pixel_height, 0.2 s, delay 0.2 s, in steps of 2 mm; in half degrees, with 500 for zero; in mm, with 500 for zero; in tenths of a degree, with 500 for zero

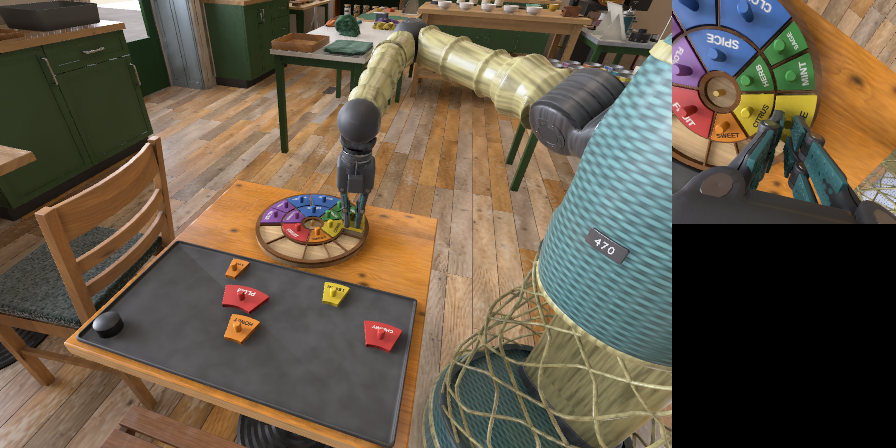R 54 488 673, 0 100 0, 100 0 -5, 12. Base. Camera 1299, 2 61 80, 100 -3 0

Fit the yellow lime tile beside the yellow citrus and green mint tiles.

R352216404500500500488 B500500500
